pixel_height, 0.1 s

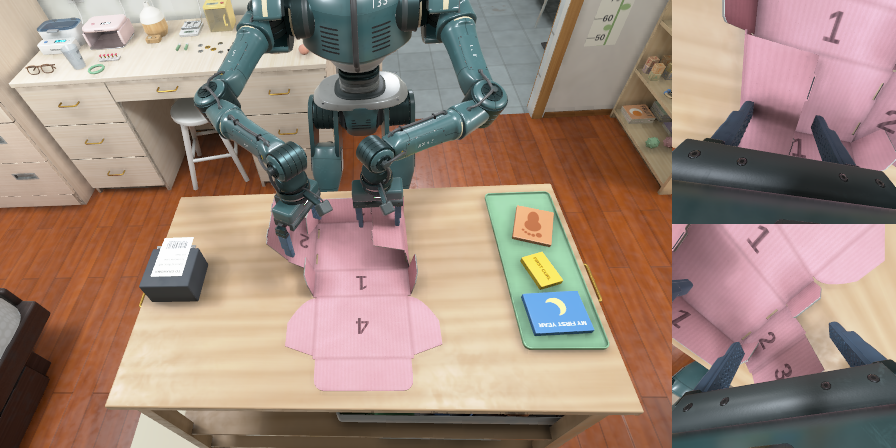R -138 727 573, 0 100 -4, -47 -3 -88, 110. L 36 773 633, 3 100 -2, -100 3 3, 76. Base. Camera 867, -7 77 63, 100 9 0

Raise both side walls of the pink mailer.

R303231140 L378216107501499501500 B500500500
